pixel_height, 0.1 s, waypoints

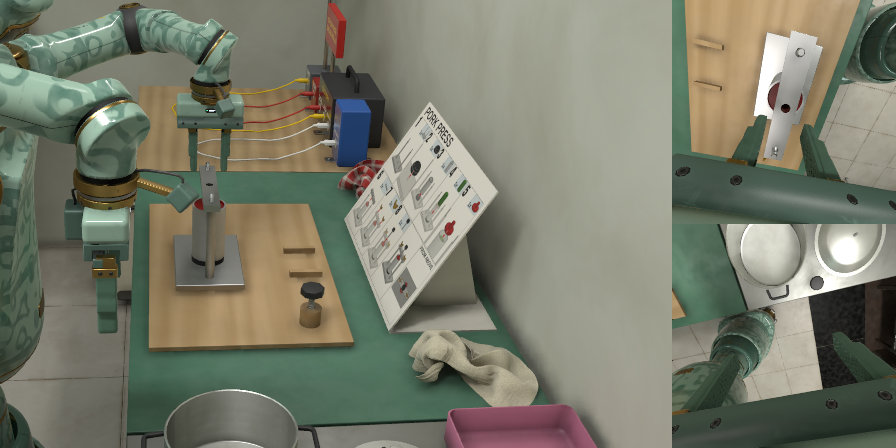R -212 577 937, 0 100 0, 17 0 -99, 110. L -168 666 1536, 0 100 0, -99 0 -17, 41. Base. Camera 875, 4 45 89, 100 -8 0

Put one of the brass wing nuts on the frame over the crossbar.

R108292298500500500500 L206147225499500500500 B500500500
